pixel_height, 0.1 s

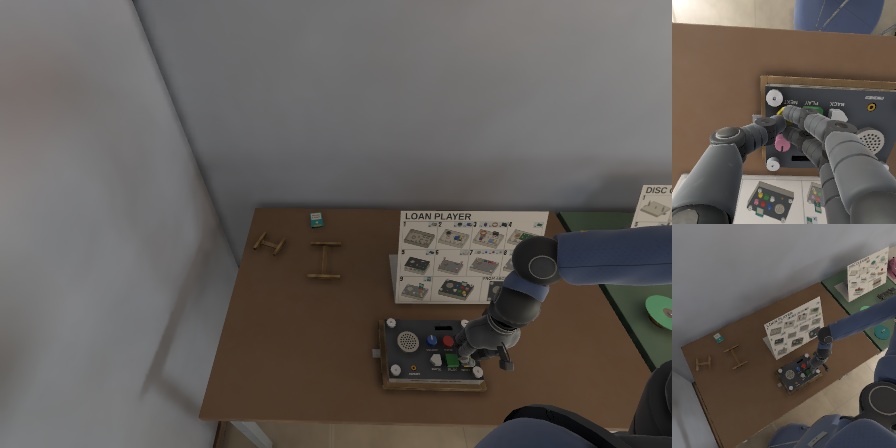R 342 826 306, -1 100 0, -100 -1 4, 0, tips 0 -8 177, 15 8 178, -15 9 178. Base. Camera 924, 0 74 68, 100 1 0

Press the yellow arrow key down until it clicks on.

R471355090500499500501t500511495i500491496m500493497 B500500500
